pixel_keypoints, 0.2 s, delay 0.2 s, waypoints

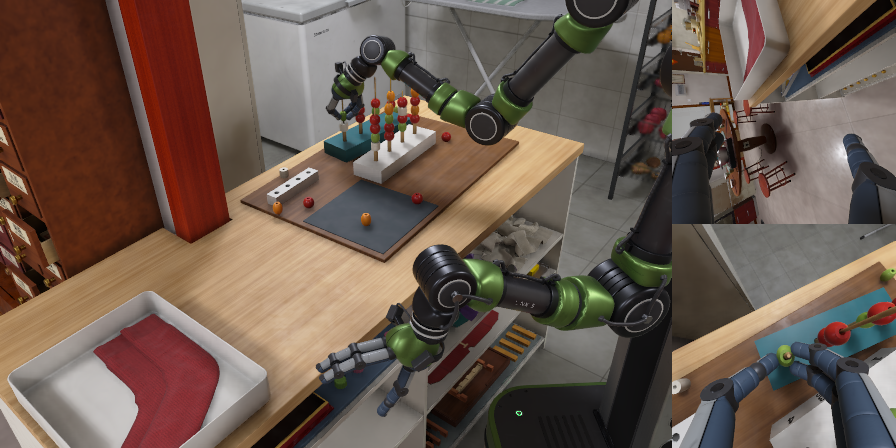R 21 -310 1752, -10 48 87, 91 -32 28, 11, tips 0 -14 145, 12 16 146, -12 13 146. L 33 260 970, -74 64 20, 63 55 55, 126, tips 0 75 145, 12 -74 147, -12 -74 147. Base. Camera 861, -6 -83 -56

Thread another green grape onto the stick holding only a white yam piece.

R512297504503341504509339503t500503499i500497499m500499500 L578676500 B500500500
